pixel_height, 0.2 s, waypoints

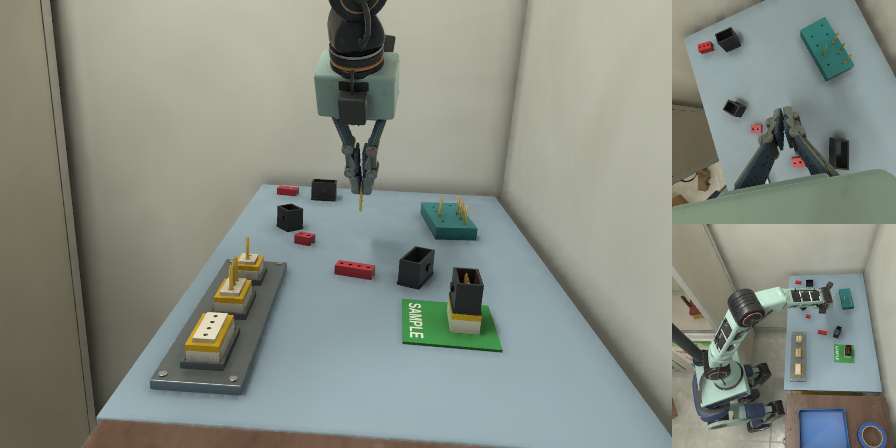R 44 199 795, 10 89 45, 98 -2 -19, 3. Base. Camera 301, 1 32 95, 100 -4 0

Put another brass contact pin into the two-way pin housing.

R303190103500491501497 B500500500
